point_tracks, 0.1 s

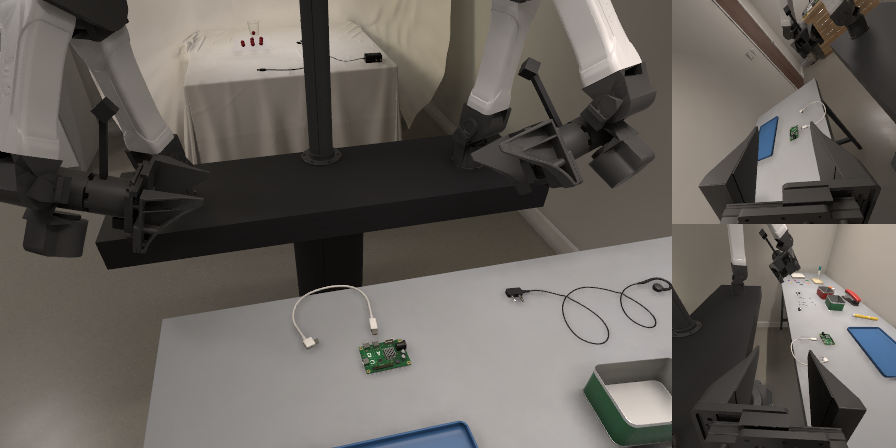R -199 -54 634, 95 17 25, 9 63 -77, 65. L 231 -109 651, -87 44 -24, -25 3 97, 69. Camera 1331, -2 -80 -60
0: (107.6, 169.3, 0.604)
1: (201.6, 170.3, 0.667)
2: (192.8, 203.4, 0.601)
10: (551.3, 118.5, 0.679)
11: (474.1, 154.8, 0.694)
12: (509.6, 143.0, 0.608)

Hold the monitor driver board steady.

0: (116.5, 175.7, 0.592)
1: (207.7, 180.0, 0.668)
2: (206.4, 209.0, 0.604)
10: (551.3, 118.5, 0.679)
11: (474.1, 154.8, 0.694)
12: (509.7, 143.1, 0.608)
